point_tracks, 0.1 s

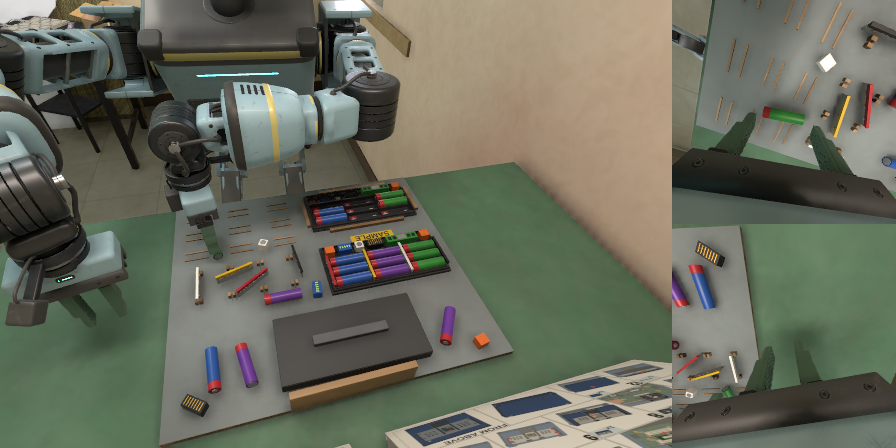R -324 123 501, -3 71 71, -90 29 -32, 28. L -237 14 666, -2 71 71, 42 65 -64, 75. Base. Camera 546, 3 -71 -71
0: (59.3, 255.4, 0.416)
1: (122.5, 304.4, 0.509)
2: (84.1, 317.1, 0.493)
10: (191.0, 179.3, 0.582)
11: (213.1, 248.2, 0.636)
12: (203.0, 214.3, 0.697)
base: (0.000, 0.000, 0.000)

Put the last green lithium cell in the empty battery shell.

0: (59.1, 255.4, 0.416)
1: (122.4, 304.4, 0.508)
2: (84.0, 317.2, 0.493)
10: (192.2, 180.3, 0.584)
11: (213.9, 248.8, 0.638)
12: (203.6, 215.1, 0.699)
